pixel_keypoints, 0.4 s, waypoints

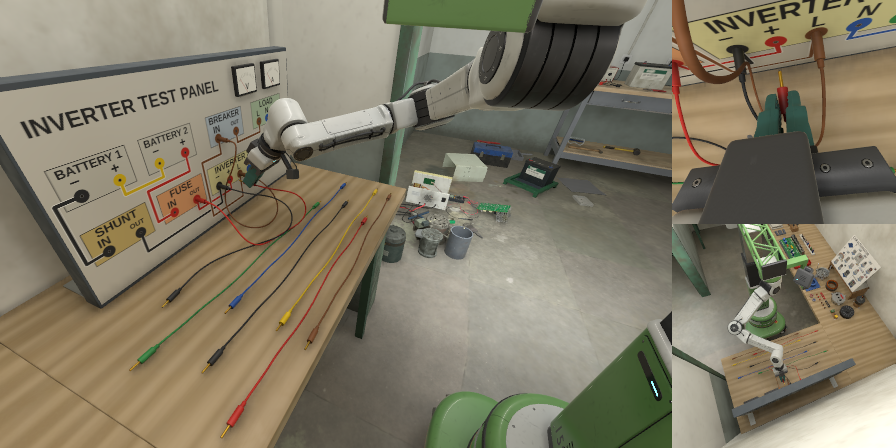R -235 -121 836, -56 52 65, 40 -51 76, 10. Base. Camera 518, 5 -82 -57

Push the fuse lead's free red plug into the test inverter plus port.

R425390514405435518410431508 B500500500
